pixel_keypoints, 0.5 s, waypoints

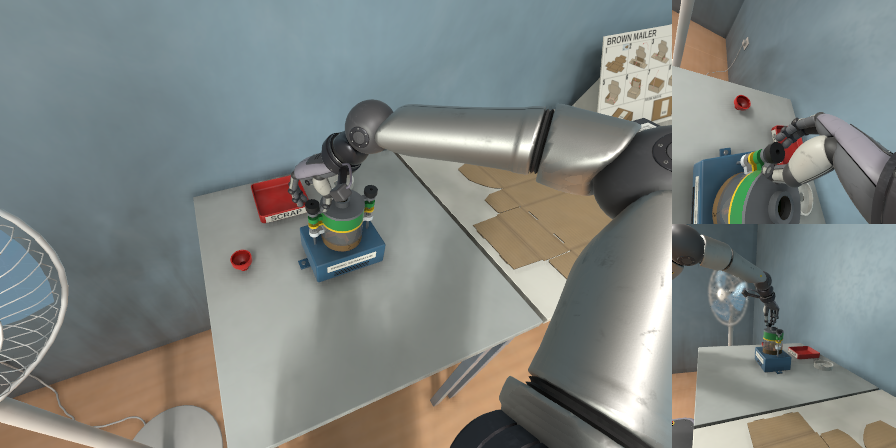R -43 -37 580, 1 67 74, -88 -34 32, 33, tips 12 17 104, 20 62 105, 5 62 105, -8 34 54. Base. Head -22 48. Camera 580, 0 -67 -74

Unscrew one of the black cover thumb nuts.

R472386500478482487474455511t500499500i500500500m500500500r500500501 B500500500 E501500
